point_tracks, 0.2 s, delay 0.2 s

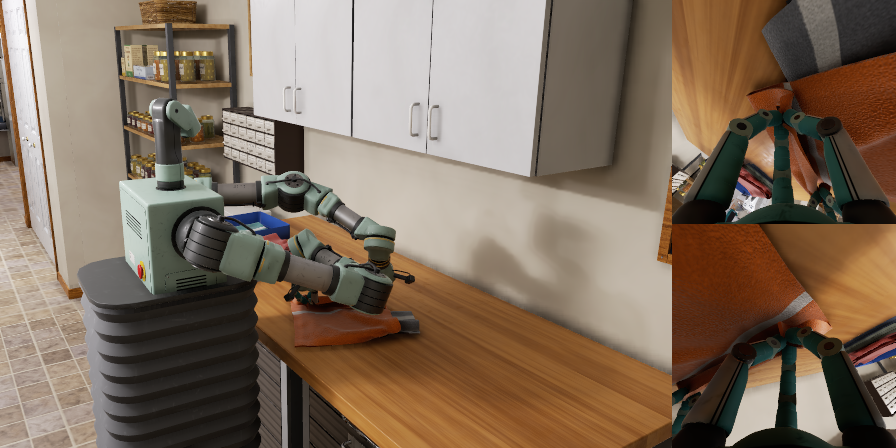R -75 216 1824, 2 66 75, -45 -66 60, 3, tips 0 -5 147, 14 3 148, -3 9 146. L 122 212 1823, 3 72 69, 13 68 -72, 0, tips 0 8 147, 6 -6 147, -5 -7 147. Base. Camera 765, 1 -96 -28
0: (306.7, 272.7, 1.734)
1: (310.7, 300.6, 1.817)
2: (307.3, 294.8, 1.831)
3: (0.000, -0.005, 0.147)
4: (0.014, 0.003, 0.148)
5: (-0.003, 0.009, 0.146)
10: (378.1, 268.6, 1.741)
11: (378.0, 299.3, 1.816)
12: (376.7, 293.9, 1.831)
13: (0.000, 0.008, 0.147)
14: (0.006, -0.006, 0.147)
15: (-0.005, -0.007, 0.147)
base: (0.000, 0.000, 0.000)

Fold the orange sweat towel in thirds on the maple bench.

0: (306.8, 272.7, 1.735)
1: (310.5, 300.2, 1.819)
2: (307.5, 295.1, 1.831)
3: (0.000, -0.008, 0.143)
4: (0.006, 0.003, 0.140)
5: (-0.006, 0.004, 0.140)
10: (378.1, 268.5, 1.741)
11: (378.0, 299.1, 1.816)
12: (376.8, 293.8, 1.831)
13: (0.000, 0.009, 0.142)
14: (0.003, -0.002, 0.139)
15: (-0.003, -0.002, 0.139)
